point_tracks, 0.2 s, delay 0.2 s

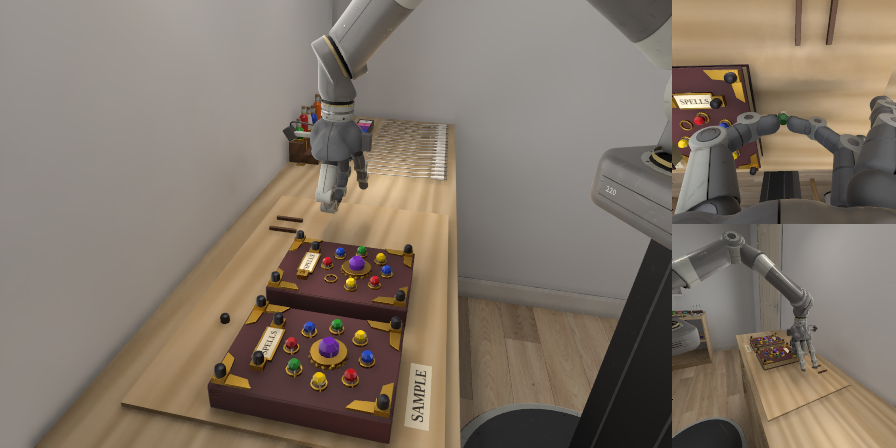R -2 -38 925, -3 88 48, 29 -45 85, 8, tips 0 -17 158, 30 114 165, 0 14 160, -30 113 166. Base. Camera 502, 3 -88 -47
0: (335.7, 145.6, 0.868)
1: (331.7, 206.7, 0.913)
2: (335.8, 200.9, 0.936)
3: (0.000, -0.017, 0.158)
4: (0.030, 0.114, 0.165)
5: (0.000, 0.014, 0.160)
6: (-0.030, 0.113, 0.166)
base: (0.000, 0.000, 0.000)

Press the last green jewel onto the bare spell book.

0: (333.8, 162.6, 0.771)
1: (330.3, 228.9, 0.820)
2: (334.2, 223.8, 0.836)
3: (0.000, -0.008, 0.153)
4: (0.030, 0.110, 0.168)
5: (0.000, -0.001, 0.152)
6: (-0.030, 0.114, 0.166)
